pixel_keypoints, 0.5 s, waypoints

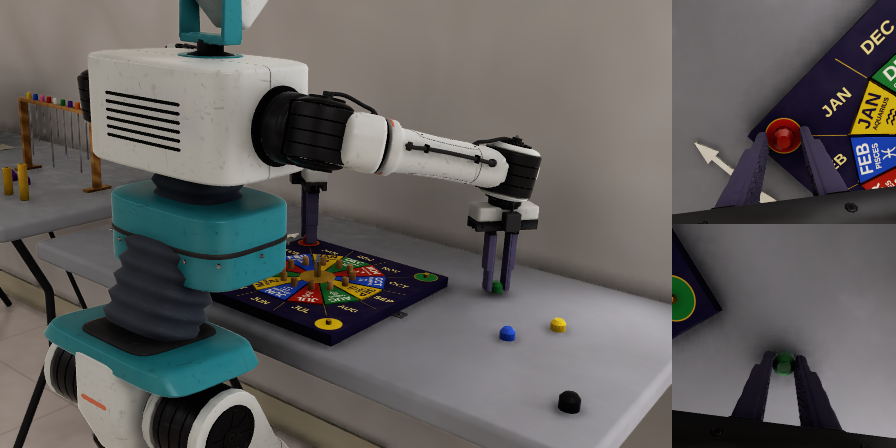R 321 120 1546, -4 96 29, 97 -4 25, 27. L -61 24 1747, -4 95 30, 24 30 -92, 39. Base. Camera 573, 4 -96 -29

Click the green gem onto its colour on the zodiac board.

R625464500615550501624549498 L442409504443492501438480505 B500500500
